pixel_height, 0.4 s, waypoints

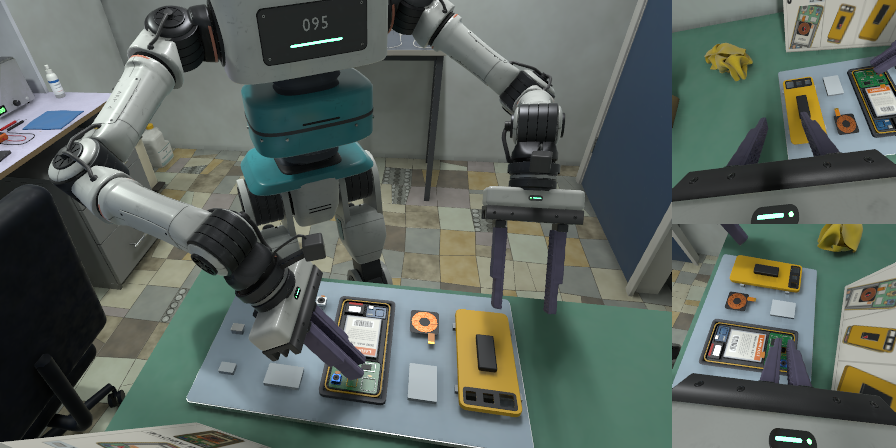R -5 528 343, 55 83 -10, -18 0 -98, 11. L 248 493 414, -11 79 -61, -98 1 19, 62. Base. Camera 585, -3 62 78, 100 6 0

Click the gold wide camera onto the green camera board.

R354369051499500500489 L522301092500500500500 B500500500
